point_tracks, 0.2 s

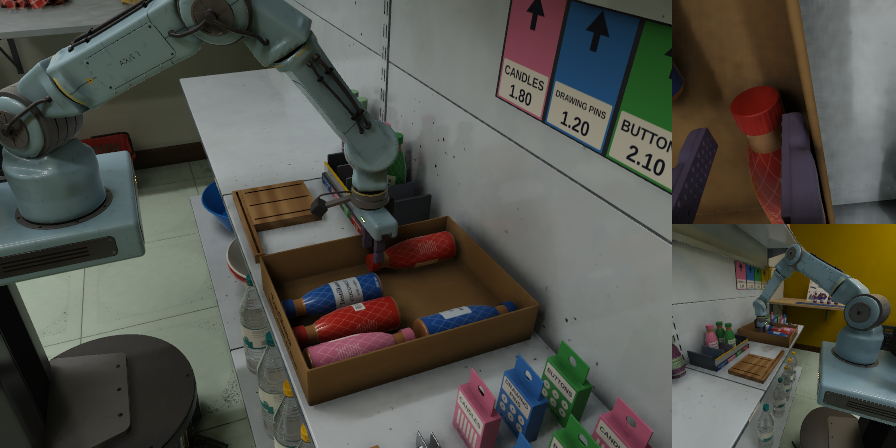R 61 35 1002, 1 84 54, -34 -50 79, 42. Camera 641, -1 -84 -54
0: (368.7, 184.9, 0.938)
1: (374.0, 250.3, 0.978)
2: (361.1, 233.0, 1.026)

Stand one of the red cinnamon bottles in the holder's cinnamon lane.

0: (370.6, 198.0, 0.955)
1: (375.8, 261.8, 0.995)
2: (363.1, 244.2, 1.044)
